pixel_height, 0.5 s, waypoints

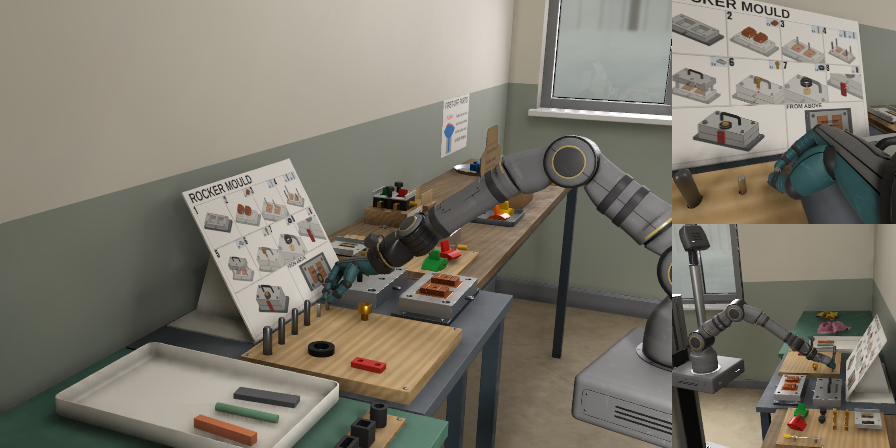R -2 532 1503, -55 77 -32, -51 0 86, 0, tips 13 30 104, 14 48 104, 5 37 61. Base. Camera 557, 1 25 97, 100 -2 0

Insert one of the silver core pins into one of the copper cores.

R340266084t500507499i501494499m500500495 B500500500
